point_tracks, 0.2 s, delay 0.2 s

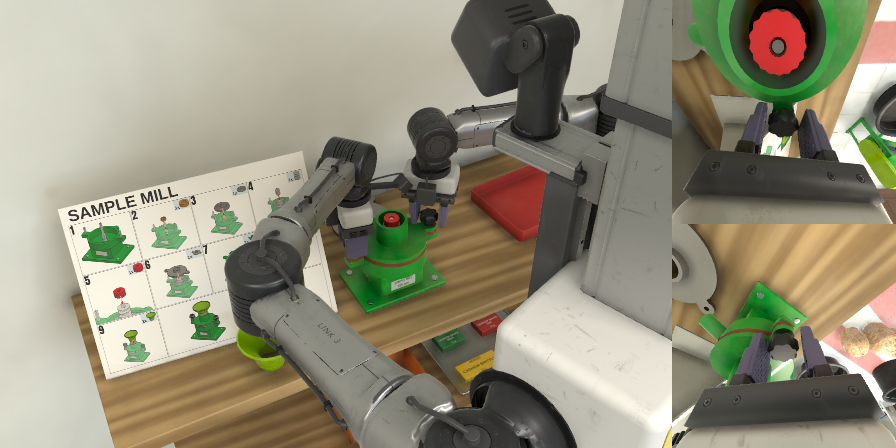R 172 -17 1414, 5 77 63, 96 14 -25, 40. L 30 31 1366, 5 77 64, 23 61 -76, 40. Base. Camera 1026, -5 -77 -64
0: (430.2, 159.9, 1.338)
1: (412.3, 211.4, 1.421)
2: (444.7, 216.0, 1.406)
10: (349.3, 186.7, 1.289)
11: (356.2, 251.5, 1.343)
12: (347.8, 230.1, 1.389)
base: (0.000, 0.000, 0.000)

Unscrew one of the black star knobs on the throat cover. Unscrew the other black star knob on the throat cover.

0: (430.6, 160.1, 1.337)
1: (412.7, 210.4, 1.423)
2: (444.4, 217.0, 1.404)
10: (349.3, 186.4, 1.289)
11: (354.6, 251.5, 1.343)
12: (349.4, 229.6, 1.389)
